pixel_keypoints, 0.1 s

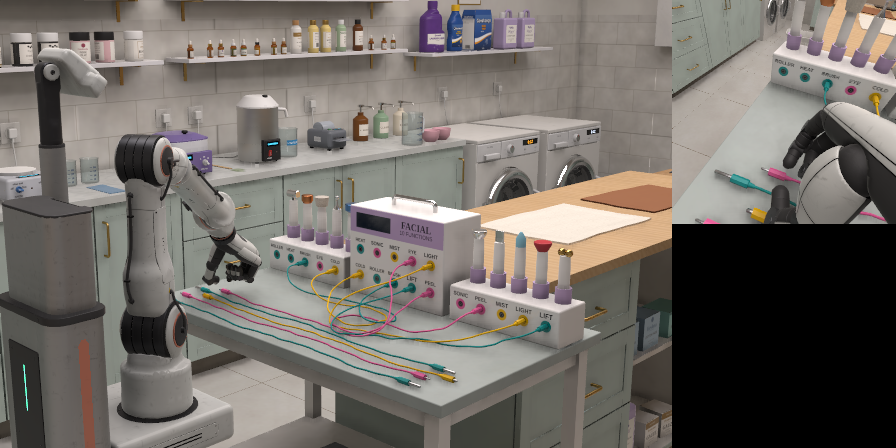R -301 156 2509, -34 83 45, 70 -10 71, 13, tips 24 42 155, 24 91 157, 8 61 105, -14 57 93, -30 55 85. Base. Camera 746, 0 -98 -22

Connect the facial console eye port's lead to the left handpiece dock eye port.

R400532501384589502390586500t500500500i500500500m500500500l500500500 B500500500
